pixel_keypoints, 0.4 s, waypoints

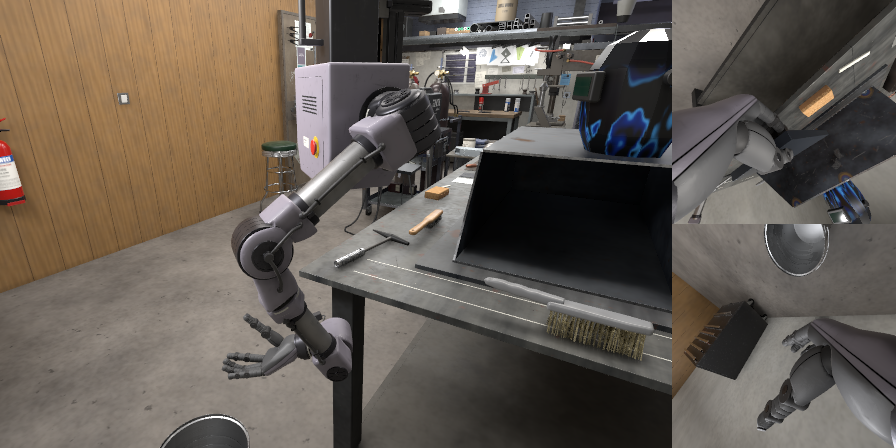R -221 264 872, -91 -40 -9, -41 88 25, 96, tips 15 -12 123, 26 105 124, 5 106 125, -16 106 122, -40 102 103. L 214 -262 1630, 71 -6 -70, -24 -96 -16, 9, tips 14 -40 123, 22 -64 126, 5 -65 126, -12 -64 122, -31 -59 109. Base. Camera 1097, 0 -94 -35

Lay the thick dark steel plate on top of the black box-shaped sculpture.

R451698503413639503395699503 L556385483580372486580378484t507464478i498528489m500516495r500506498l500502499 B500500500
